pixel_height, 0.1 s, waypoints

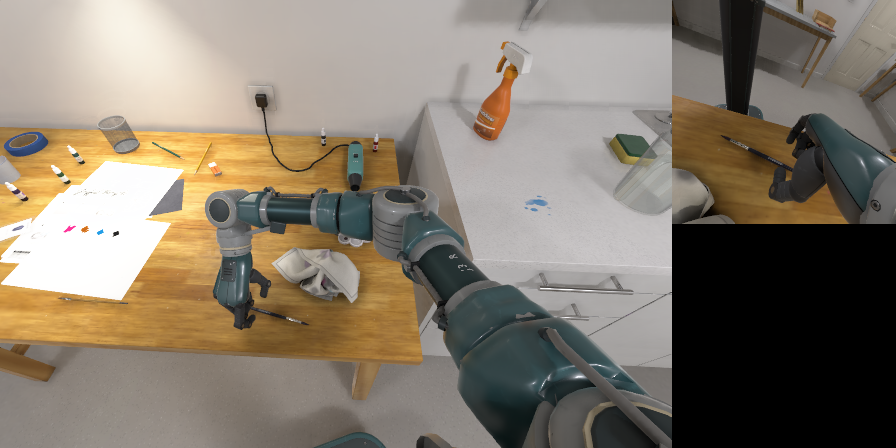R -160 588 259, 26 96 -7, -27 0 -96, 24, tips 16 20 106, 16 74 107, 7 43 74, -10 40 66, -22 39 60. Base. Head -17 50. Camera 615, 0 77 64, 100 0 0

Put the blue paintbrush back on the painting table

R260303075500500500501t500500501i500500500m500500499r500501499l500500499 B500499500 E503500
